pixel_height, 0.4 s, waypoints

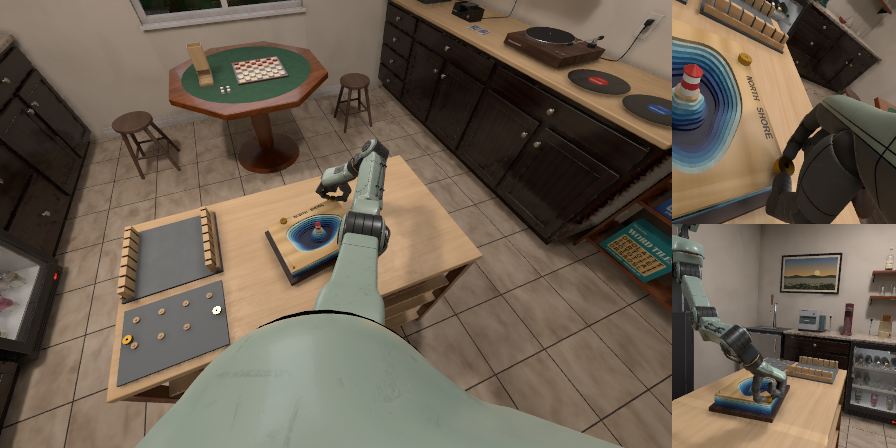R -13 733 659, -5 100 1, -98 -5 21, 9, tips 22 36 128, 24 74 130, 8 54 76, -14 52 68. Base. Camera 796, 0 80 59, 100 0 0

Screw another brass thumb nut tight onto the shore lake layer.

R332198063504518498491t501506498i501493496m500499501r500500500
